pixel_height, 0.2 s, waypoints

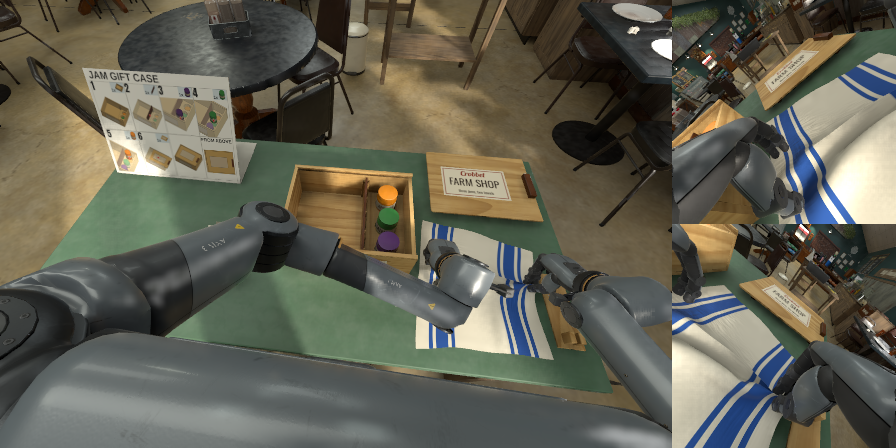R 476 626 225, 0 100 -1, 13 1 99, 0, tips 17 33 124, 24 48 124, 6 48 124, -14 42 56. L 257 637 265, 0 100 -1, -15 -1 -99, 60, tips 17 -9 123, 27 -85 124, 6 -86 125, -13 -40 66. Base. Head 8 58. Camera 666, 0 85 53, 100 0 0

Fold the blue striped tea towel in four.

R530281040t505535484i499482492m500486491r500500500 L436269028500500500499t500500500i500500500m500500500r500500500 B500500500 E500500
